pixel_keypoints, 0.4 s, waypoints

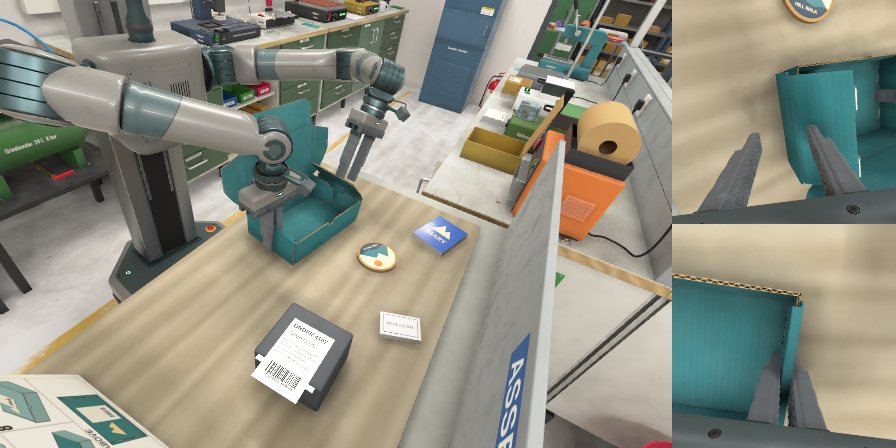R -147 45 791, -12 76 64, -63 44 -64, 9. L 28 -128 914, -37 87 32, -52 9 -85, 55. Base. Camera 584, 12 -76 -64

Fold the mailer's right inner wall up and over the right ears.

R435474514439531510431538515 L516375469490442468507441477 B500500500
